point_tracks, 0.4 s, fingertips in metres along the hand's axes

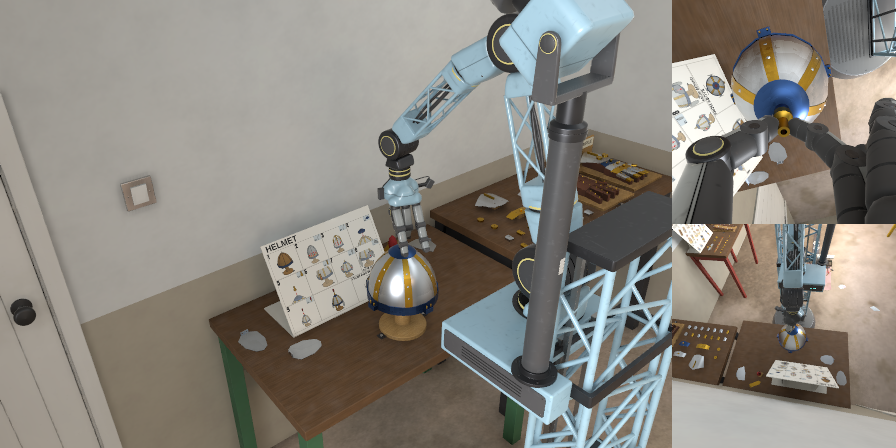R 190 26 1697, 8 89 45, 27 42 -87, 6, tips 0 -17 175, 30 103 173, 0 13 178, -30 98 176. Base. Camera 1200, -6 -87 -49
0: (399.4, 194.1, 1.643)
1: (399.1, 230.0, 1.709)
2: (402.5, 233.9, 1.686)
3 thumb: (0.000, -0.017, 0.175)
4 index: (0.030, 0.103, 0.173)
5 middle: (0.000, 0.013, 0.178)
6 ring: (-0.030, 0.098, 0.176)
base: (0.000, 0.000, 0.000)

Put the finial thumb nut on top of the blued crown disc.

0: (399.6, 194.9, 1.644)
1: (399.7, 231.2, 1.707)
2: (401.9, 234.2, 1.690)
3 thumb: (0.000, -0.005, 0.171)
4 index: (0.030, 0.108, 0.170)
5 middle: (0.000, -0.003, 0.171)
